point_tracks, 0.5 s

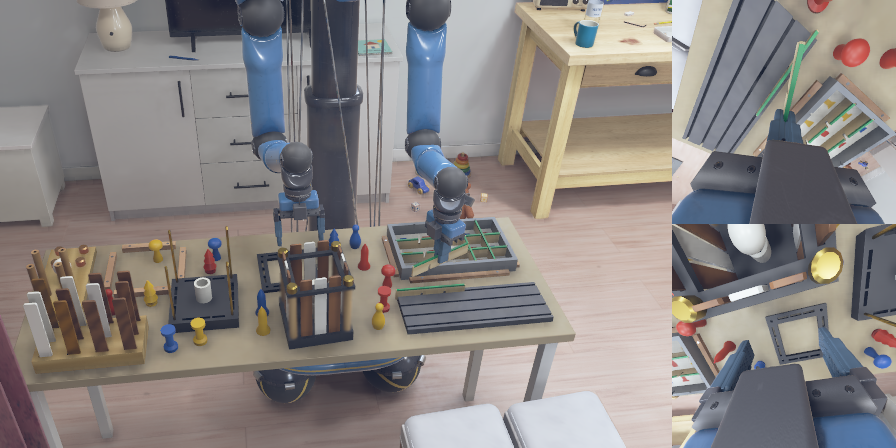R -91 35 1749, 1 86 51, -99 8 -11, 94. L 268 82 1766, -1 81 59, -55 -50 67, 4. Base. Camera 1226, 1 -81 -59
0: (297.1, 195.1, 1.688)
1: (321.5, 235.0, 1.755)
2: (276.6, 238.9, 1.743)
10: (445.3, 217.0, 1.695)
11: (437.2, 252.8, 1.774)
12: (443.2, 257.8, 1.758)
base: (0.000, 0.000, 0.000)

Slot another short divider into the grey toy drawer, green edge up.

0: (297.1, 195.0, 1.688)
1: (321.5, 235.0, 1.756)
2: (276.6, 238.8, 1.743)
10: (447.9, 206.5, 1.743)
11: (439.4, 242.6, 1.818)
12: (446.2, 245.4, 1.809)
